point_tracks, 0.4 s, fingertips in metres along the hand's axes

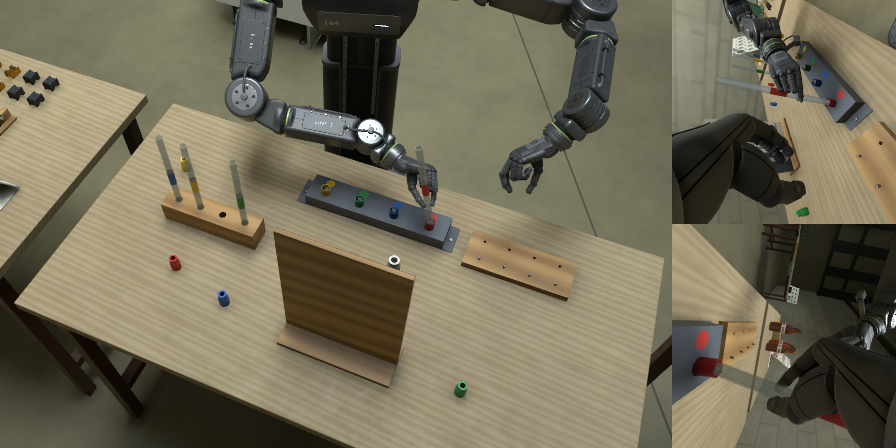R 210 -49 1443, 21 97 -7, 97 -22 -10, 2, tips 13 28 105, 13 47 106, 6 37 54, -9 36 48, -18 35 44. L 389 -77 1343, -7 92 38, 99 11 -7, 28, tips 13 -19 105, 20 -60 105, 5 -60 106, -8 -34 56, -18 -33 50. Base. Camera 1287, 0 -57 -82
0: (415.4, 150.4, 1.451)
1: (422.4, 202.4, 1.444)
2: (431.9, 200.2, 1.441)
3 thumb: (0.013, 0.028, 0.105)
4 index: (0.013, 0.047, 0.106)
5 middle: (0.006, 0.037, 0.054)
6 ring: (-0.009, 0.036, 0.048)
7 little: (-0.018, 0.035, 0.044)
10: (529.0, 131.2, 1.298)
11: (529.9, 187.7, 1.341)
12: (506.8, 185.3, 1.345)
13 thumb: (0.013, -0.019, 0.105)
14 index: (0.020, -0.060, 0.105)
15 middle: (0.005, -0.060, 0.106)
16 ring: (-0.008, -0.034, 0.056)
17 little: (-0.018, -0.033, 0.050)
base: (0.000, 0.000, 0.000)

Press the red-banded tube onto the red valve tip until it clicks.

0: (425.6, 149.6, 1.448)
1: (428.5, 202.1, 1.443)
2: (437.1, 201.0, 1.443)
3 thumb: (0.015, 0.047, 0.098)
4 index: (0.017, 0.028, 0.097)
5 middle: (0.006, 0.038, 0.053)
6 ring: (-0.009, 0.036, 0.047)
10: (528.8, 131.1, 1.298)
11: (529.6, 187.6, 1.341)
12: (506.8, 185.3, 1.345)
16 ring: (-0.008, -0.034, 0.055)
17 little: (-0.018, -0.032, 0.049)
